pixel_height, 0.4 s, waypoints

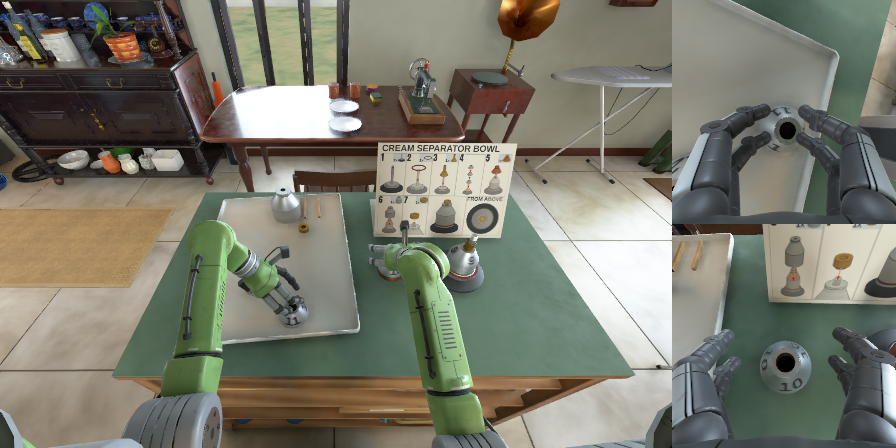R 162 619 488, -3 71 70, 100 0 4, 110, tips 19 -63 147, 18 63 147, -18 62 147, -18 -63 147. L -112 625 350, 52 86 -1, 34 -21 -92, 30, tips 18 23 146, 18 -23 147, -18 -23 147, -18 23 147. Base. Camera 692, 0 72 70, 100 0 0

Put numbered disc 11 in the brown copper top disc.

R391255057500500500501t500500500i500500500m500499500r500500500 L291296067500500500501t500501500i500500500m500500500r500500500 B500500500
